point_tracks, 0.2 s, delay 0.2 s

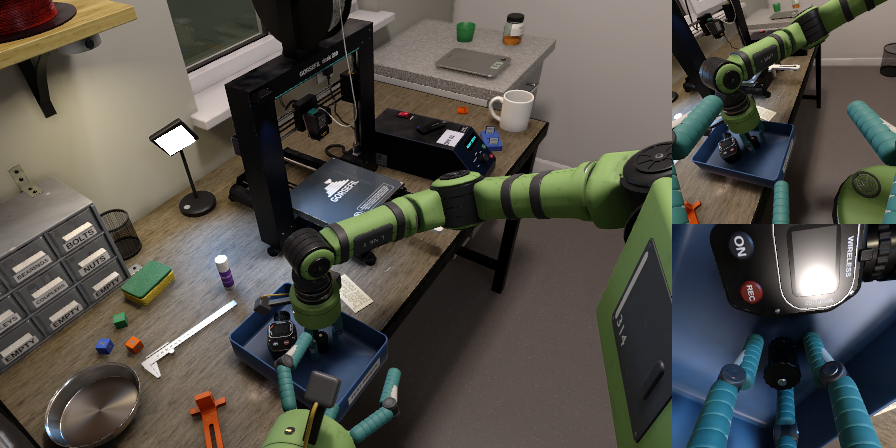R -26 219 881, 7 75 65, -51 -53 67, 39. L 10 163 524, 31 -44 84, 90 -13 -41, 102. Camera 1511, -7 -75 -65
0: (314.7, 299.1, 0.803)
1: (329.1, 352.8, 0.861)
2: (313.4, 330.4, 0.901)
10: (303.3, 465.7, 0.423)
11: (396.8, 370.5, 0.500)
12: (295.5, 371.3, 0.549)

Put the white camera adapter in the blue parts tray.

0: (312.7, 277.8, 0.771)
1: (327.4, 335.0, 0.830)
2: (311.2, 312.5, 0.870)
10: (303.2, 465.9, 0.423)
11: (396.7, 370.6, 0.500)
12: (295.4, 371.5, 0.549)
